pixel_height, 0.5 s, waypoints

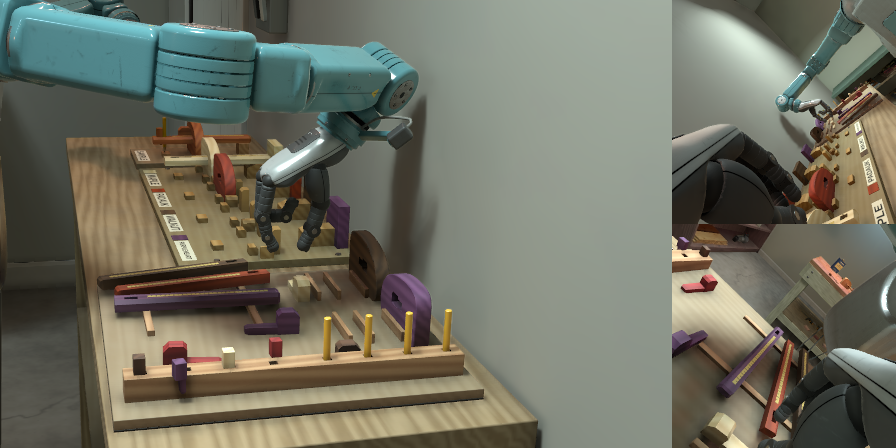R -42 352 1113, -3 100 0, -97 -2 -26, 11, tips 15 29 124, 15 65 125, 6 44 74. L -322 260 1720, 32 85 -42, -51 53 68, 5, tips 15 -37 124, 21 -56 125, 4 -57 125. Base. Camera 424, 1 28 96, 100 -4 0

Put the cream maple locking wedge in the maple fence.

R299252068499494499501t500500500i500500500m500500500 L146081164500500500501t500500500i500500500m500500499 B500500500
